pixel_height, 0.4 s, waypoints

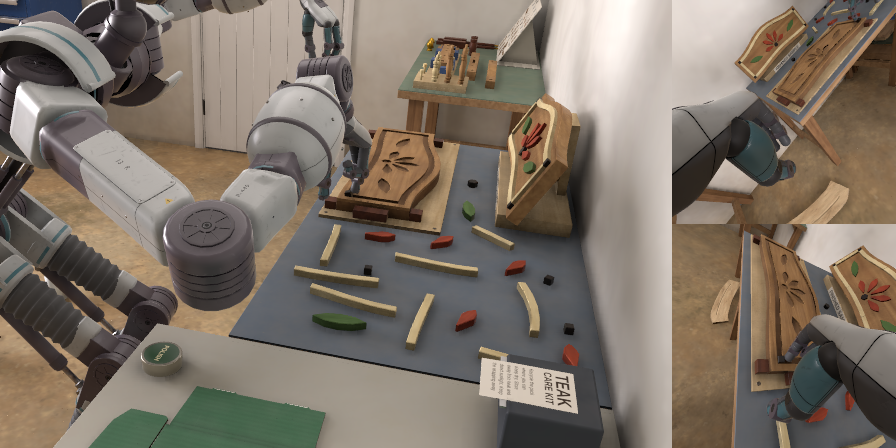R 41 542 1280, -9 99 -11, 67 14 73, 49, tips 22 11 153, 21 106 154, 8 54 93. L -22 433 1973, 0 100 0, -79 0 61, 26, tips 22 -35 153, 30 -81 154, 6 -81 154. Camera 609, 3 44 90, 100 -6 0

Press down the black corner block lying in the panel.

R334182075500500500499t500500500i500499499m500500500 L318055176500500500499t500500500i500501499m500500500
